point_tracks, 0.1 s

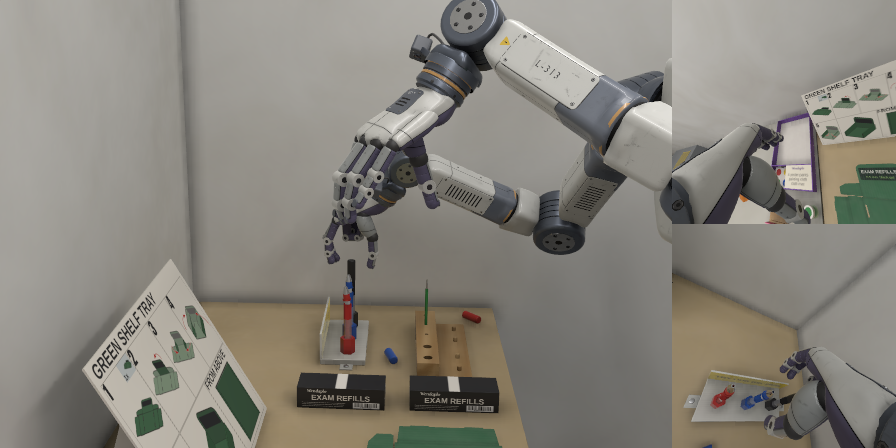R 31 67 1759, 1 96 28, -89 -12 44, 64, tips 15 8 124, 24 87 125, 6 86 125, -10 40 66, -21 39 59. L 60 -23 1066, 0 96 27, 92 -11 38, 96, tips 15 12 123, 21 -106 124, 4 -106 125, -13 -107 122, -28 -104 102. Base. Camera 718, 0 -96 -27
0: (351.0, 197.5, 1.726)
1: (371.0, 261.0, 1.741)
2: (331.8, 255.1, 1.778)
3: (0.015, 0.008, 0.124)
4: (0.024, 0.087, 0.125)
5: (0.006, 0.086, 0.125)
6: (-0.010, 0.040, 0.066)
7: (-0.021, 0.039, 0.059)
10: (388.0, 100.2, 1.033)
11: (430.5, 198.2, 1.088)
12: (341.1, 208.4, 1.044)
13: (0.015, 0.012, 0.123)
14: (0.021, -0.106, 0.124)
15: (0.004, -0.106, 0.125)
16: (-0.013, -0.107, 0.122)
17: (-0.028, -0.104, 0.102)
base: (0.000, 0.000, 0.000)

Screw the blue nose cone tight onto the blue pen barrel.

0: (350.7, 198.4, 1.728)
1: (370.0, 260.1, 1.753)
2: (331.5, 257.8, 1.767)
3: (0.015, 0.012, 0.124)
4: (0.024, 0.083, 0.125)
5: (0.006, 0.081, 0.125)
6: (-0.010, 0.040, 0.067)
10: (388.0, 100.1, 1.033)
11: (430.4, 198.2, 1.088)
12: (341.0, 208.4, 1.044)
